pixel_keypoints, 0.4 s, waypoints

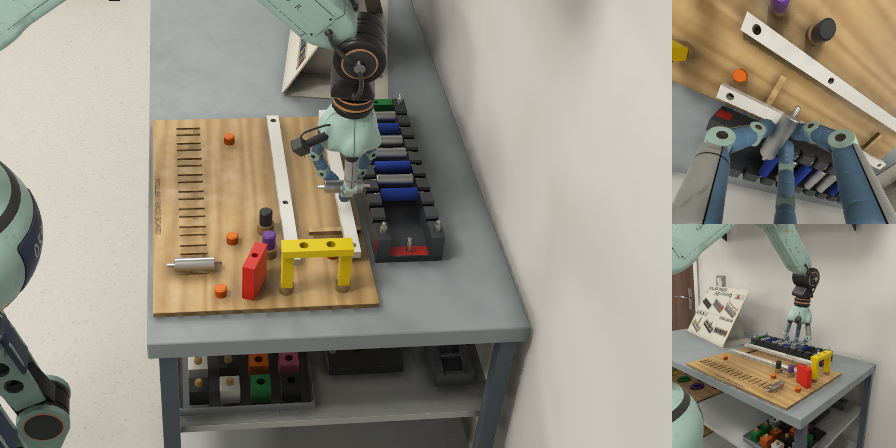R 10 -61 1672, -9 70 71, -13 -71 69, 18, tips 0 -21 146, 12 10 144, -11 10 144. Base. Camera 1951, 6 -77 -63

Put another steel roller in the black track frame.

R570359511563453515560438509t500509497i497495498m502494498 B500500500
